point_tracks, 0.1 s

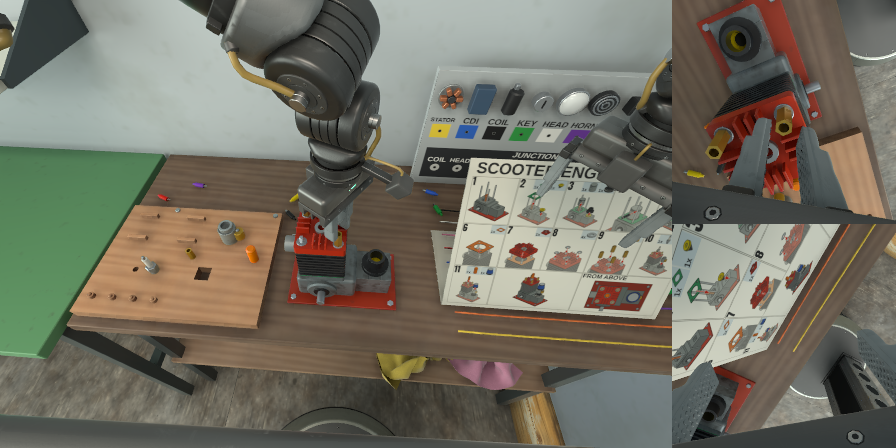R 358 -18 446, 0 61 79, 62 62 -48, 110. L 2 5 501, 0 61 79, -63 61 -47, 22. Base. Camera 607, 0 -61 -79
0: (651.8, 141.6, 0.351)
1: (542.0, 184.7, 0.477)
2: (633.4, 239.4, 0.414)
10: (336.9, 170.7, 0.406)
11: (328.2, 234.2, 0.491)
12: (344.4, 218.2, 0.511)
base: (0.000, 0.000, 0.000)

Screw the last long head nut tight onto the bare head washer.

0: (651.9, 141.8, 0.350)
1: (541.9, 184.7, 0.477)
2: (633.4, 239.6, 0.414)
10: (319.7, 157.2, 0.394)
11: (315.1, 226.2, 0.477)
12: (329.6, 207.3, 0.500)
